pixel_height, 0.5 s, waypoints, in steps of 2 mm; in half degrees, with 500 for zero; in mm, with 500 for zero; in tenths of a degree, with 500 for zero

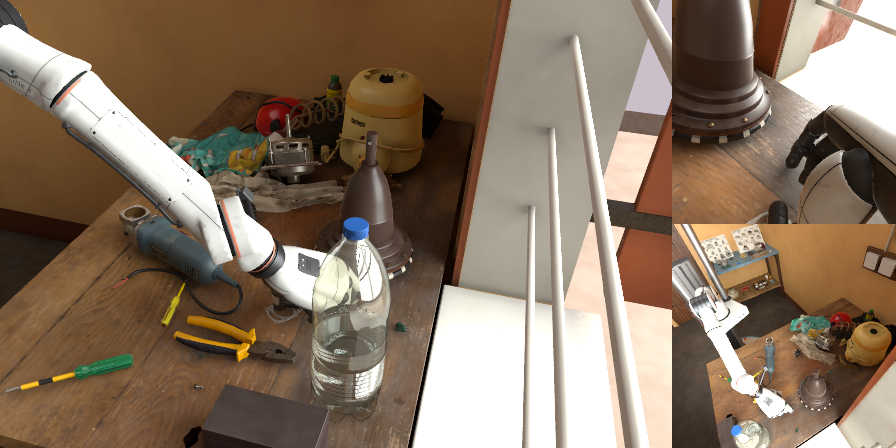R -11 753 833, -1 95 31, 100 0 2, 28, tips 23 32 154, 24 101 156, 9 62 105, -14 57 93, -30 56 84. Base. Camera 1511, 2 56 83, 100 -3 0

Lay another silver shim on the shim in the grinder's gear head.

R340308379500500500501t499500501i500500500m500500500r500500500l500501499 B499499500
